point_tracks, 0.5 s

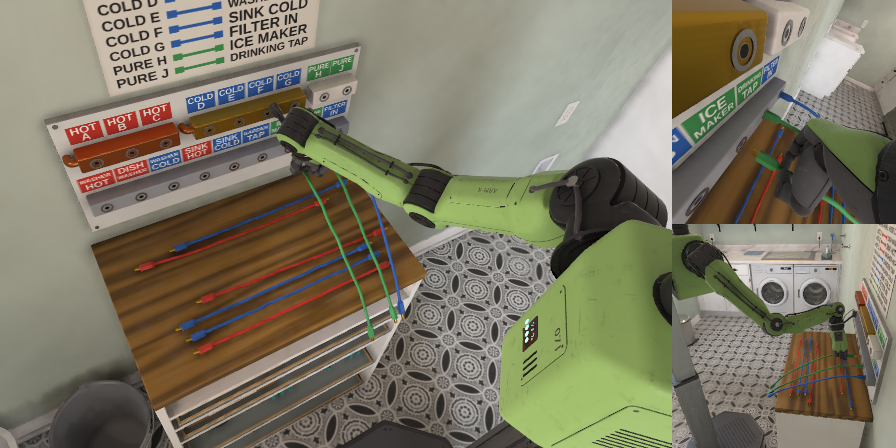R -78 -119 1185, -42 49 76, 78 -23 58, 0, tips 17 38 107, 19 53 109, 7 45 63, -11 43 56. Base. Camera 1904, 13 -59 -80
0: (322.1, 139.7, 1.093)
1: (297.7, 172.2, 1.179)
2: (304.8, 170.8, 1.191)
3: (0.017, 0.038, 0.107)
4: (0.019, 0.053, 0.109)
5: (0.007, 0.045, 0.063)
6: (-0.011, 0.043, 0.056)
base: (0.000, 0.000, 0.000)

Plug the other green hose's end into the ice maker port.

0: (321.0, 137.1, 1.100)
1: (296.4, 169.6, 1.185)
2: (303.4, 168.1, 1.197)
3: (0.019, 0.052, 0.098)
4: (0.022, 0.039, 0.099)
5: (0.007, 0.045, 0.061)
6: (-0.011, 0.044, 0.054)
